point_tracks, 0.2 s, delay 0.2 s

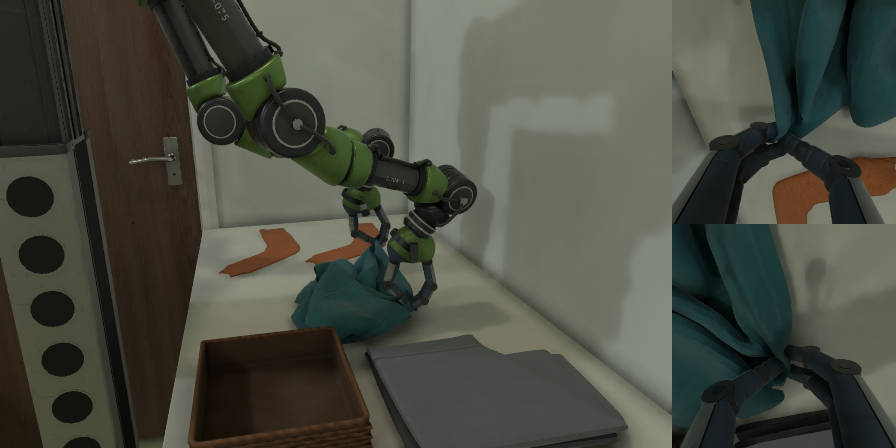R 147 152 989, 3 96 28, 100 -2 -2, 0, tips 0 -8 142, 12 9 145, -12 8 145. L 96 43 1217, 31 88 35, -95 28 15, 0, tips 0 2 140, 12 -7 145, -12 -2 143. Base. Camera 469, -3 -96 -28
0: (410.3, 242.6, 0.955)
1: (404.3, 300.3, 0.989)
2: (414.4, 300.1, 0.989)
3: (0.000, -0.008, 0.142)
4: (0.012, 0.009, 0.145)
5: (-0.012, 0.008, 0.145)
10: (359.7, 196.2, 1.175)
11: (370.4, 241.7, 1.219)
12: (378.3, 239.5, 1.216)
13: (0.000, 0.002, 0.140)
14: (0.012, -0.007, 0.145)
15: (-0.012, -0.002, 0.143)
base: (0.000, 0.000, 0.000)

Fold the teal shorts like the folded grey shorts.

0: (410.4, 218.0, 0.941)
1: (404.4, 277.5, 0.975)
2: (414.7, 277.3, 0.974)
3: (0.000, 0.008, 0.134)
4: (0.012, -0.006, 0.138)
5: (-0.012, -0.005, 0.139)
10: (359.0, 175.8, 1.161)
11: (369.9, 222.7, 1.205)
12: (377.9, 220.3, 1.202)
13: (0.000, -0.011, 0.133)
14: (0.012, 0.008, 0.138)
15: (-0.012, 0.008, 0.137)
